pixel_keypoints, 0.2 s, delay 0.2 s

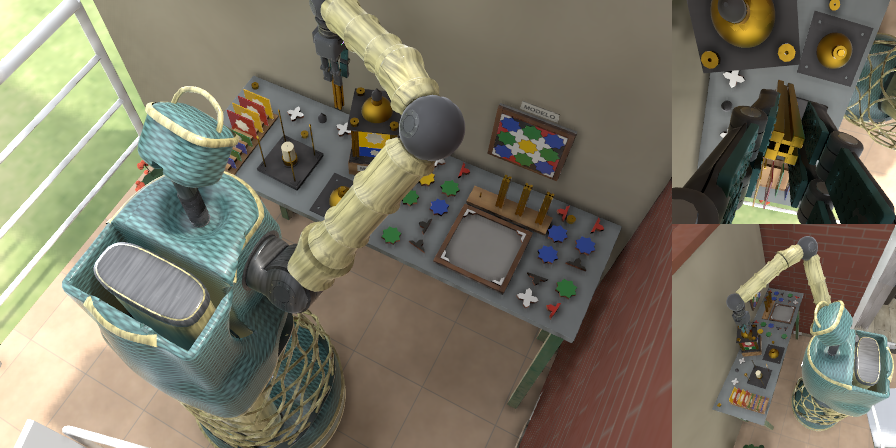R 0 -383 1677, 7 50 87, -52 76 -39, 19. Base. Camera 1678, -6 -49 -87

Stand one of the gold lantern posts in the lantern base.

R466220521474265518468276521 B500500500
